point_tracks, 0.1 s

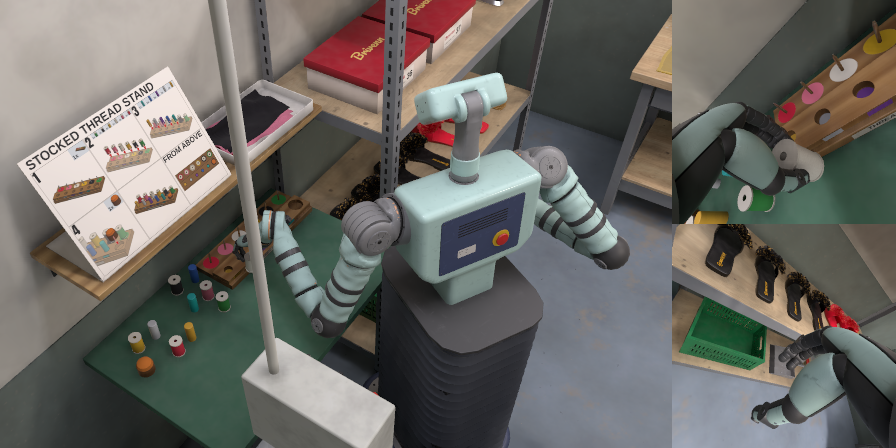R 487 9 2146, 2 71 71, -44 -63 64, 55, tips 13 5 105, 18 73 105, 3 73 106. L -245 98 1962, 3 71 71, 94 23 -27, 28, tips 13 -17 104, 17 -58 105, 4 -58 106. Base. Camera 1544, -2 -71 -71
0: (496.1, 197.9, 2.061)
1: (497.7, 233.6, 2.122)
2: (483.5, 218.4, 2.170)
3: (0.013, 0.005, 0.105)
4: (0.018, 0.073, 0.105)
5: (0.003, 0.073, 0.106)
10: (244.1, 227.7, 1.877)
11: (257.0, 259.2, 1.955)
12: (241.8, 255.1, 1.968)
13: (0.013, -0.017, 0.104)
14: (0.017, -0.058, 0.105)
15: (0.004, -0.058, 0.106)
base: (0.000, 0.000, 0.000)

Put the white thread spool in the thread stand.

0: (496.0, 197.8, 2.062)
1: (497.7, 233.6, 2.122)
2: (483.4, 218.4, 2.171)
4: (0.018, 0.074, 0.105)
5: (0.003, 0.074, 0.106)
10: (240.8, 215.4, 1.895)
11: (251.3, 246.6, 1.974)
12: (241.0, 243.7, 1.984)
13: (0.014, -0.031, 0.102)
14: (0.017, -0.050, 0.103)
15: (0.004, -0.052, 0.104)
